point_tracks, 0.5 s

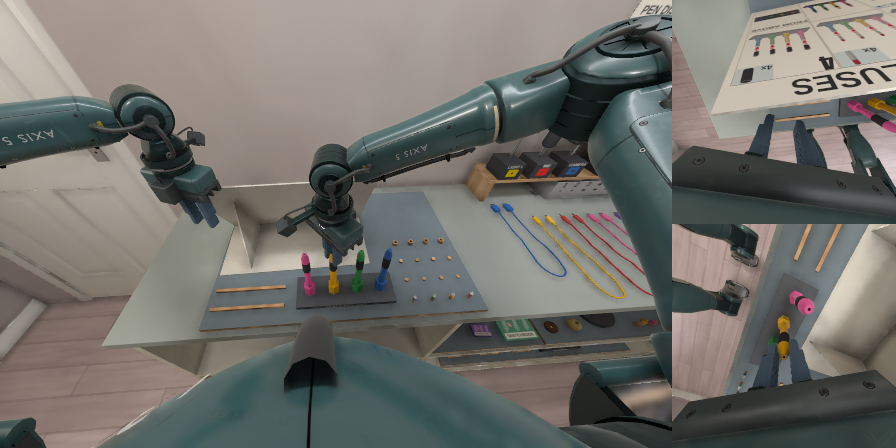R -6 68 478, 0 70 72, -66 -54 53, 16. L -271 -11 464, -1 69 72, 96 21 -19, 28. Base. Head -4 46. Camera 557, 0 -70 -71
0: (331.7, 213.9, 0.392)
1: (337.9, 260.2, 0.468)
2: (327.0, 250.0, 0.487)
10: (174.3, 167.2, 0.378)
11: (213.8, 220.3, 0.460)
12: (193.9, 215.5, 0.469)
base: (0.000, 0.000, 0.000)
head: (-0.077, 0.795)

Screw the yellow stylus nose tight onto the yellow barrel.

0: (331.6, 213.9, 0.392)
1: (335.2, 259.9, 0.469)
2: (329.5, 250.1, 0.487)
head: (-0.075, 0.795)
